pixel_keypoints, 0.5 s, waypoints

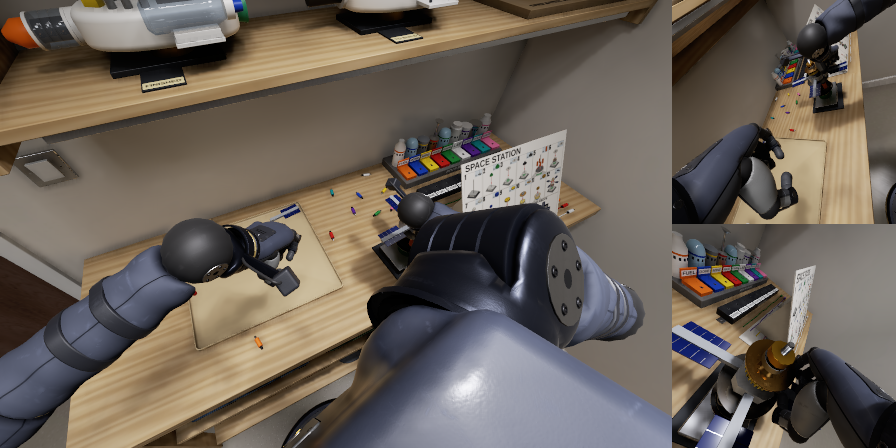R 251 32 755, 2 57 82, 88 -40 25, 3, tips 18 33 107, 19 58 108, 6 45 63, -10 43 56, -22 42 51. L -97 82 522, 0 62 78, -42 71 -56, 10, tips 18 -29 106, 18 -65 108, 7 -43 74, -10 -40 66, -21 -40 59. Base. Head -51 51. Camera 761, 0 -63 -78

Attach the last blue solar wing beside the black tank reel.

R603475500586520498595512501t500496499i499507500m500498508r500498505l500499503 L436505500444571503451556497t500500500m500500499r500500500l500500499 B500500500
